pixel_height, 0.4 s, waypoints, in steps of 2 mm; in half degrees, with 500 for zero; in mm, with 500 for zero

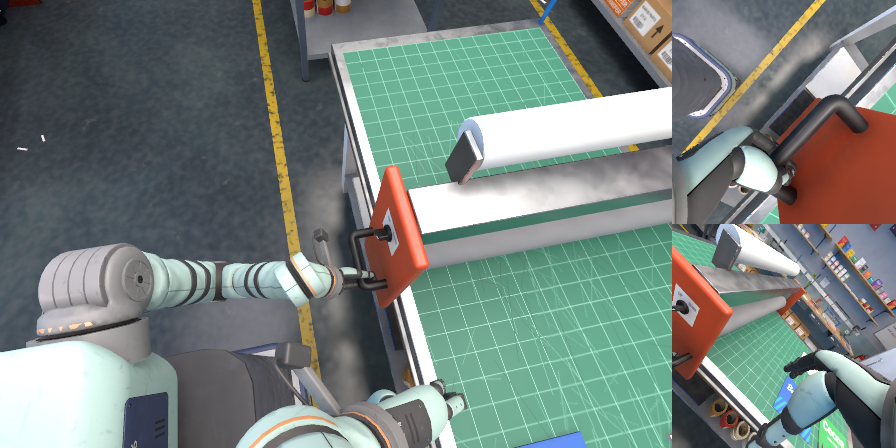R 75 400 -40, 0 100 0, 98 0 19, 81, tips 13 -10 103, 18 89 104, 3 90 105. L 85 668 167, 95 26 19, 26 -97 5, 0, tips 14 -41 101, 18 -45 105, 4 -36 101. Camera 1606, 1 92 39, 100 -1 0

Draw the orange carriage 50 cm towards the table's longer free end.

R398402603500500500500 L381325470500501500500t505472481i498525486m500506496
